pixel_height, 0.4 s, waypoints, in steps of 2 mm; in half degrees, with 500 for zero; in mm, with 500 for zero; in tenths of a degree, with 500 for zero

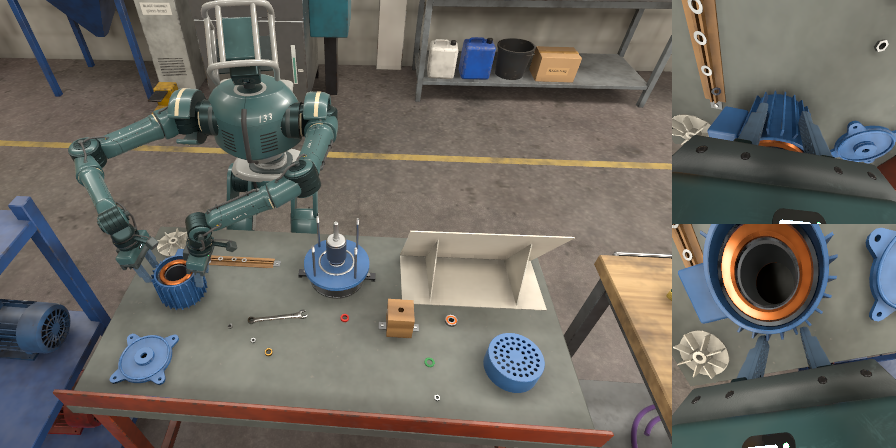R -559 985 827, 18 98 -1, -8 0 -100, 45. L -408 996 817, -18 98 1, -7 0 -100, 45. Base. Camera 1839, -1 69 72, 100 1 0

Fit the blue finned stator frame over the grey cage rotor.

R152273421500500500500 L202275421500500500500 B500500500
